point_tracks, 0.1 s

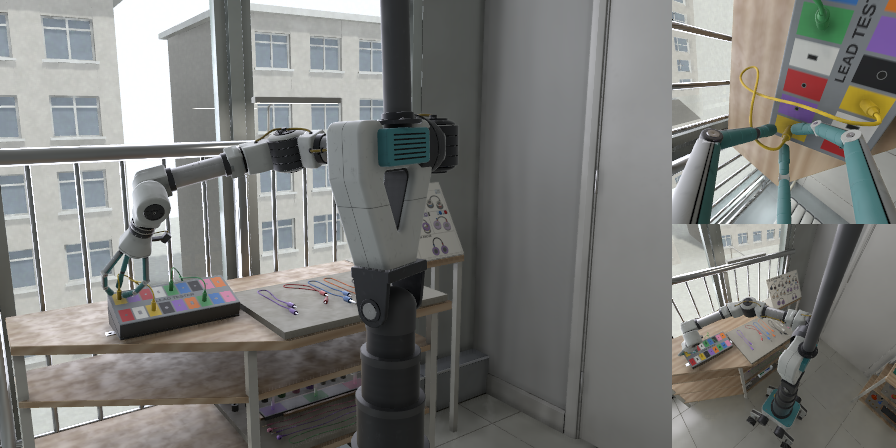R -563 171 1461, -45 76 47, 22 61 -76, 23, tips 0 -18 200, 16 9 200, -15 9 200. Base. Camera 533, -1 -98 -18
0: (130.5, 255.1, 1.404)
1: (118.1, 283.3, 1.477)
2: (116.9, 294.9, 1.444)
3: (0.000, -0.018, 0.200)
4: (0.016, 0.009, 0.200)
5: (-0.015, 0.009, 0.200)
base: (0.000, 0.000, 0.000)

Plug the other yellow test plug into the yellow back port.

0: (124.8, 247.7, 1.399)
1: (117.6, 279.2, 1.473)
2: (116.6, 290.2, 1.438)
5: (-0.016, 0.010, 0.200)
